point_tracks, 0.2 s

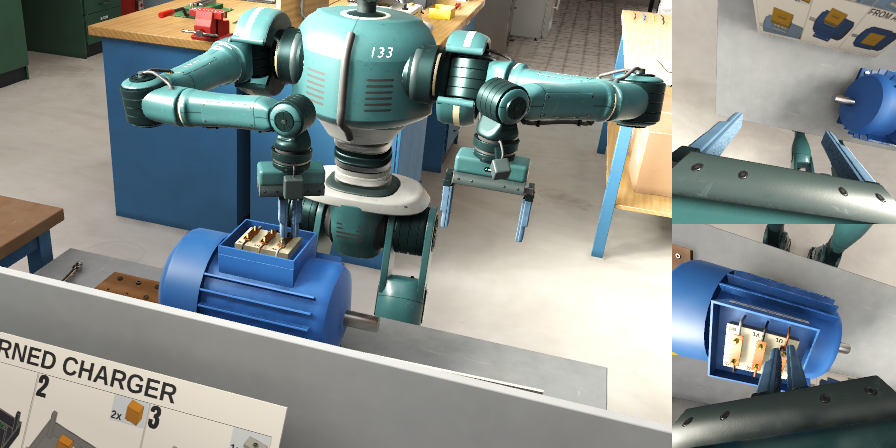R -82 9 1330, -6 90 44, 98 -3 18, 9. L 237 3 1226, -6 90 44, -95 -19 26, 110. Base. Camera 850, 5 -90 -44
0: (290.3, 164.8, 1.277)
1: (280.1, 228.6, 1.327)
2: (296.6, 228.1, 1.333)
10: (492.7, 155.5, 1.173)
11: (441.9, 217.3, 1.243)
12: (522.0, 232.6, 1.209)
base: (0.000, 0.000, 0.000)

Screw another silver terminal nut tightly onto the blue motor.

0: (290.2, 164.7, 1.277)
1: (283.1, 227.2, 1.333)
2: (293.7, 229.3, 1.327)
10: (492.6, 155.5, 1.173)
11: (441.8, 217.3, 1.242)
12: (521.9, 232.6, 1.209)
